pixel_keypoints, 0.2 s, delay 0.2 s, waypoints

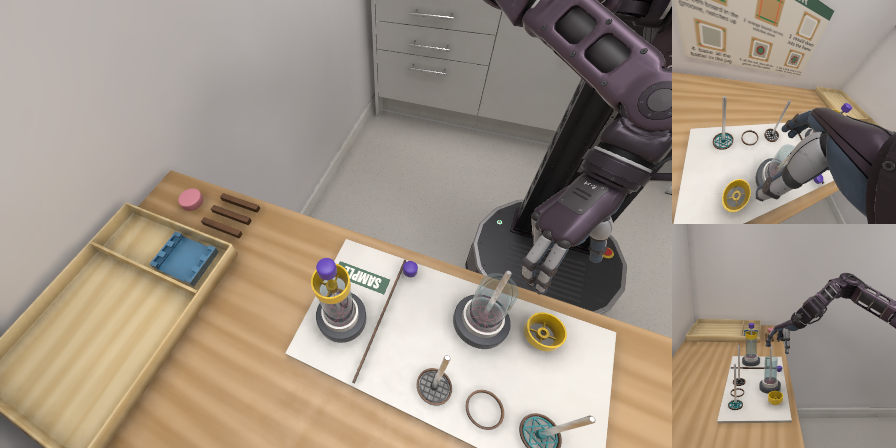R 290 56 467, 23 76 61, -92 38 -13, 76, tips 13 -5 105, 20 83 105, 5 83 105, -8 34 55, -18 33 50. Base. Camera 677, -12 -56 -82

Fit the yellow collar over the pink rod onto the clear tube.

R749501582758574578701619579t500500500i500501500m500500500r500500500l500500500 B500500500
